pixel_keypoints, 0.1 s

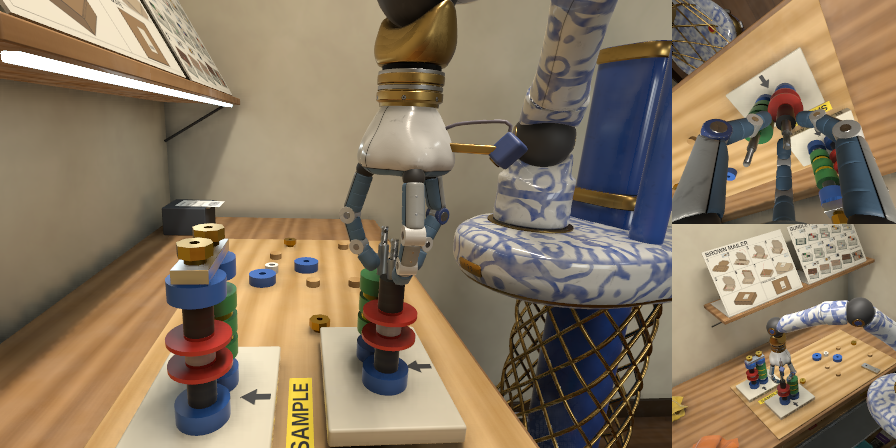R 60 37 400, -4 97 25, -83 11 -55, 33, tips 0 -25 146, 21 12 147, -21 12 147. Base. Camera 300, 4 -97 -25

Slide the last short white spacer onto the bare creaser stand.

R568296486578481492536489481t500500500i501500500m499500500 B500500500
